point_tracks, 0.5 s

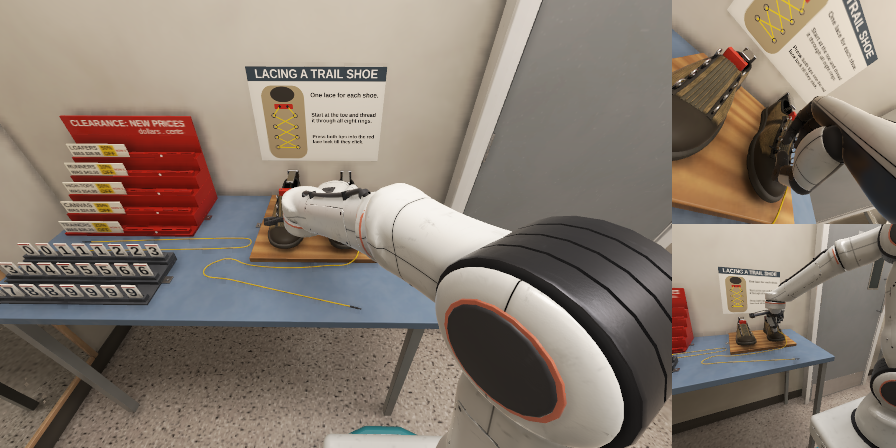R 9 -10 801, 28 50 82, 12 -86 49, 4, tips 24 49 155, 25 86 157, 9 62 106, -14 57 94, -30 55 85. Base. Camera 587, 0 -78 -63
0: (325.6, 196.1, 0.703)
1: (337.6, 223.1, 0.795)
2: (338.5, 216.2, 0.807)
3: (0.024, 0.049, 0.155)
4: (0.025, 0.086, 0.157)
5: (0.009, 0.062, 0.106)
6: (-0.014, 0.057, 0.094)
7: (-0.030, 0.055, 0.085)
base: (0.000, 0.000, 0.000)

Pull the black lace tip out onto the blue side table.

0: (319.1, 204.3, 0.717)
1: (334.9, 226.9, 0.812)
2: (335.3, 219.8, 0.822)
3: (0.025, 0.048, 0.155)
4: (0.025, 0.085, 0.157)
5: (0.009, 0.062, 0.105)
6: (-0.014, 0.058, 0.094)
